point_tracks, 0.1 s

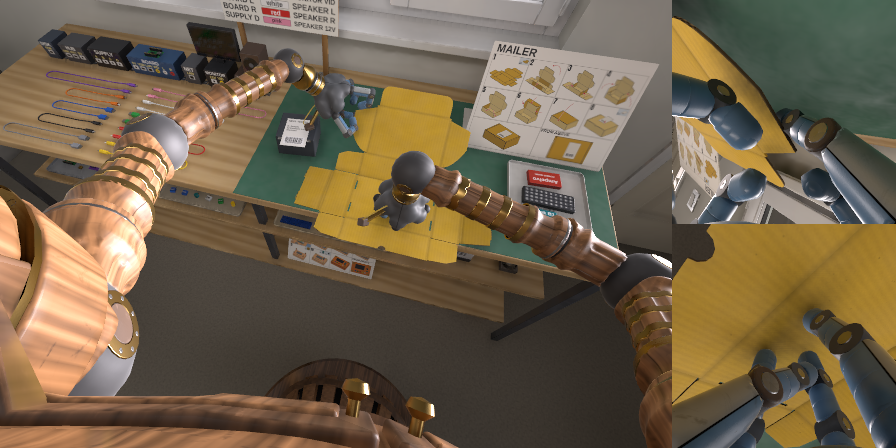R 165 -18 889, 6 28 96, 26 -93 25, 0, tips 0 27 161, 32 5 189, -1 35 190, -28 3 189. L 79 -338 1027, 72 25 65, -70 20 69, 15, tips 0 1 179, 34 0 132, 0 -34 132, -34 0 132. Base. Camera 1543, 0 -52 -86
0: (400.9, 201.2, 0.774)
1: (394.5, 219.7, 0.887)
2: (396.0, 212.9, 0.892)
3: (0.000, 0.027, 0.161)
4: (0.032, 0.005, 0.189)
5: (-0.001, 0.035, 0.190)
6: (-0.028, 0.003, 0.189)
10: (332.7, 96.6, 0.949)
11: (356.0, 118.1, 1.039)
12: (364.4, 113.3, 1.015)
13: (0.000, 0.001, 0.179)
14: (0.034, 0.000, 0.132)
15: (0.000, -0.034, 0.132)
16: (-0.034, 0.000, 0.132)
base: (0.000, 0.000, 0.000)

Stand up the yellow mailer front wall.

0: (400.1, 202.7, 0.782)
1: (394.0, 221.3, 0.894)
2: (395.5, 214.5, 0.899)
3: (0.000, 0.028, 0.160)
4: (0.036, 0.004, 0.190)
5: (-0.001, 0.032, 0.190)
6: (-0.041, -0.002, 0.190)
10: (325.4, 90.7, 0.924)
11: (355.1, 111.8, 0.999)
12: (362.0, 108.0, 0.969)
13: (0.000, 0.000, 0.179)
14: (0.034, 0.000, 0.133)
15: (0.000, -0.034, 0.133)
